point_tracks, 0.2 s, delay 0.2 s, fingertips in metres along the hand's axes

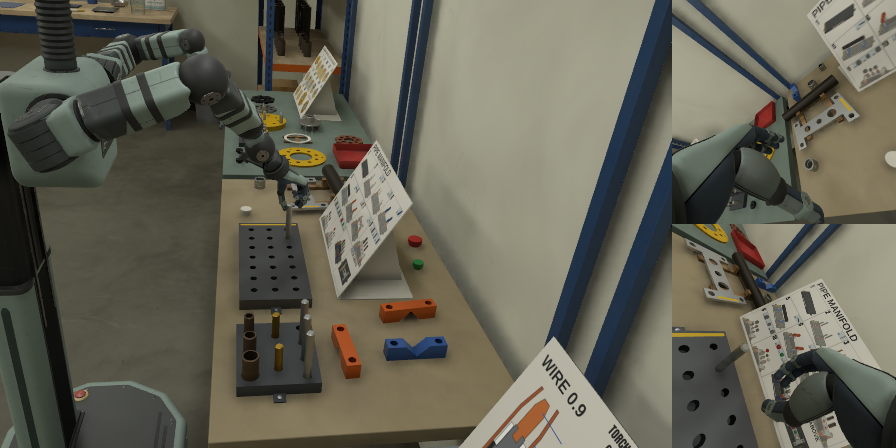R -113 -50 1454, -5 88 48, 81 -24 53, 27, tips 12 20 104, 20 59 105, 5 59 105, -8 34 55. L -300 -299 1718, -8 88 46, -83 19 -52, 81, tips 13 10 103, 18 -89 104, 3 -89 105, -11 -90 102. Base. Camera 808, 8 -88 -46
0: (291.6, 159.9, 1.397)
1: (283.0, 205.6, 1.442)
2: (298.6, 201.5, 1.467)
3 thumb: (0.012, 0.020, 0.104)
4 index: (0.020, 0.059, 0.105)
5 middle: (0.005, 0.059, 0.105)
6 ring: (-0.008, 0.034, 0.055)
10: (235.6, 84.3, 1.663)
11: (220.0, 125.7, 1.692)
12: (250.6, 122.2, 1.744)
13 thumb: (0.013, 0.010, 0.103)
14 index: (0.018, -0.089, 0.104)
15 middle: (0.003, -0.089, 0.105)
16 ring: (-0.011, -0.090, 0.102)
base: (0.000, 0.000, 0.000)

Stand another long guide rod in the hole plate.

0: (295.1, 177.9, 1.309)
1: (285.1, 225.8, 1.354)
2: (302.2, 221.8, 1.377)
3 thumb: (0.013, 0.020, 0.104)
10: (235.6, 84.3, 1.663)
11: (220.0, 125.7, 1.692)
12: (250.6, 122.2, 1.745)
